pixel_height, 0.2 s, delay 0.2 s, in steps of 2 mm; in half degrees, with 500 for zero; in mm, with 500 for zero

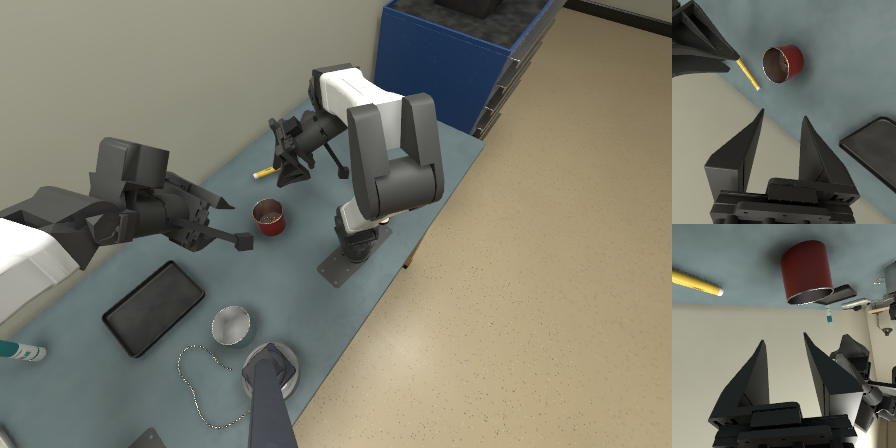R -123 510 428, -84 50 -23, 27 -1 -96, 50. L -207 471 287, 9 80 59, -43 57 -70, 50. Camera 1479, 0 86 51, 100 0 0

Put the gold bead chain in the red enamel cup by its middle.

R285168490499501503500 L223219504
